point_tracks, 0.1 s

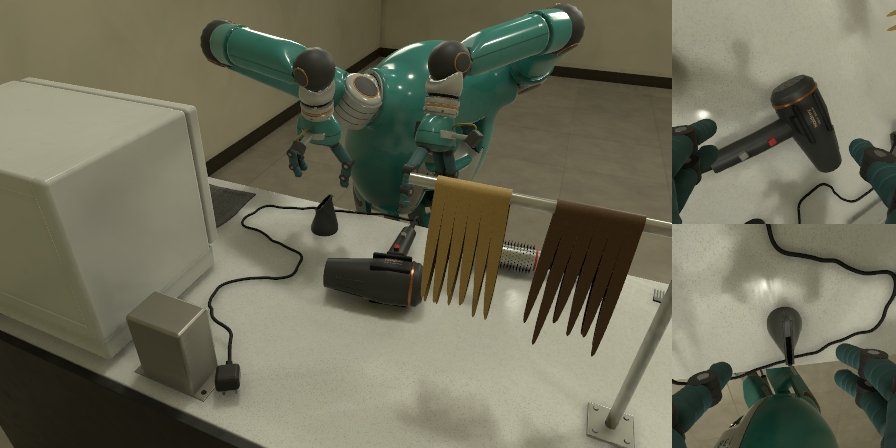R -29 -103 1020, 3 69 73, -90 -30 33, 83, tips 0 -51 146, 12 49 147, -12 49 147. L 159 -46 892, -14 97 21, -67 6 -74, 106, tips 0 62 146, 12 -61 147, -12 -61 147. Camera 632, -1 -84 -55
0: (317.5, 124.2, 0.932)
1: (343.6, 179.7, 1.003)
2: (299.0, 166.2, 1.036)
3: (0.000, -0.051, 0.146)
4: (0.012, 0.049, 0.147)
5: (-0.012, 0.049, 0.147)
10: (436.0, 129.9, 0.867)
11: (403.7, 198.0, 0.845)
12: (441.7, 196.5, 0.938)
13: (0.000, 0.062, 0.146)
14: (0.012, -0.061, 0.147)
15: (-0.012, -0.061, 0.147)

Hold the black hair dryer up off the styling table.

0: (317.7, 135.2, 0.946)
1: (345.7, 184.3, 1.026)
2: (297.3, 178.3, 1.044)
3: (0.000, -0.052, 0.146)
4: (0.012, 0.050, 0.147)
5: (-0.012, 0.050, 0.147)
10: (424.8, 144.3, 0.870)
11: (393.9, 211.9, 0.840)
12: (429.9, 211.2, 0.937)
13: (0.000, 0.062, 0.145)
14: (0.012, -0.061, 0.146)
15: (-0.012, -0.061, 0.146)
